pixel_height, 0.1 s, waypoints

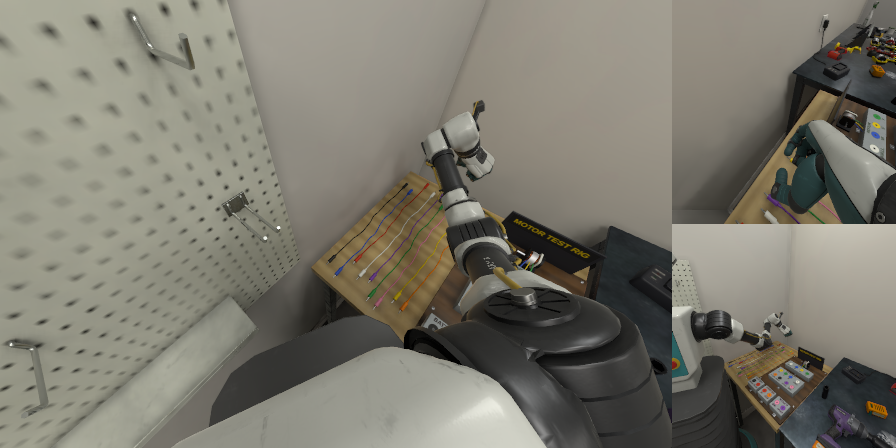R 448 506 597, 12 87 47, 88 12 -45, 10, tips 17 30 106, 18 65 107, 6 43 74, -10 40 66, -22 39 60. Base. Head -22 53. Camera 665, 0 81 59, 100 0 0

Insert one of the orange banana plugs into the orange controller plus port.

R468168161500500500501t500500500i500500500m500500500r500500500l500500500 B501499502 E501497
